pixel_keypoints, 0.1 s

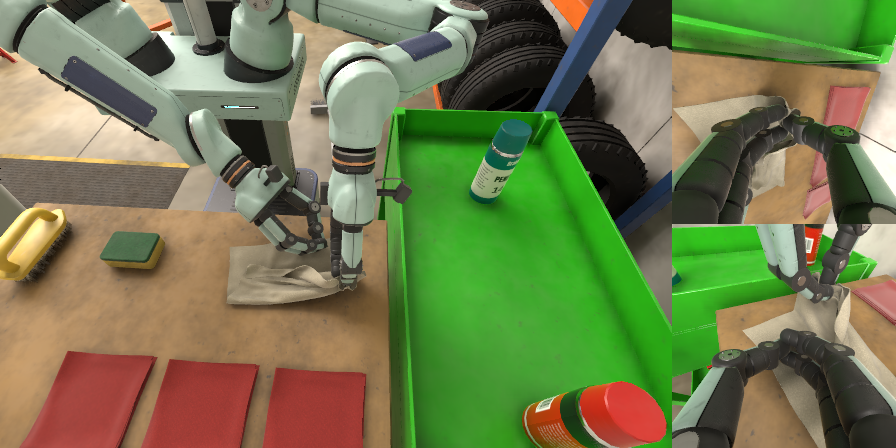R -38 33 622, 72 66 20, -49 70 -52, 0, tips 0 -3 174, 15 4 177, -15 4 176. L 18 76 534, -4 88 48, 6 48 -88, 0, tips 0 10 176, 15 -7 178, -15 -6 178. Camera 1345, -2 -60 -80

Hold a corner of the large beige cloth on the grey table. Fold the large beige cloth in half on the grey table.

R432462507482518508477529508t500522487i500482490m500480490 L513480473510584478509573478t500472484i500521489m500522488
